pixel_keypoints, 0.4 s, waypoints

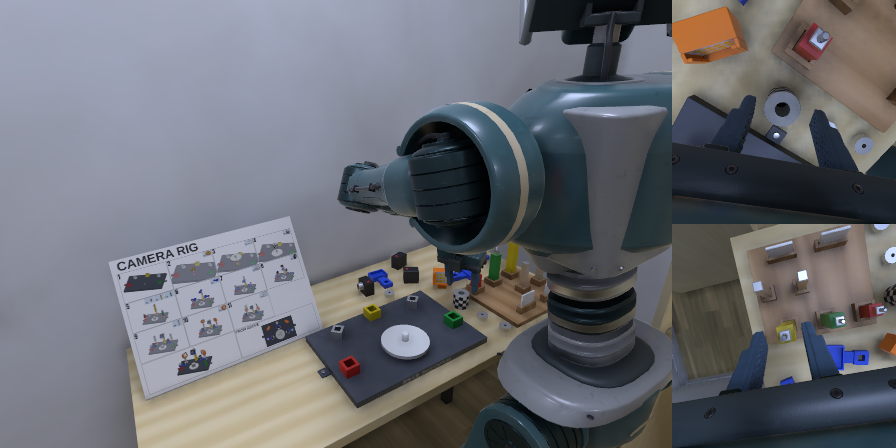R 498 -6 1127, 23 97 8, -87 24 -43, 36. L 332 157 1071, 19 82 54, 78 21 -59, 56. Base. Camera 662, -6 -91 -40

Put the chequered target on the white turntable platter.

R669432499 L622539504638599504611586504 B500500500
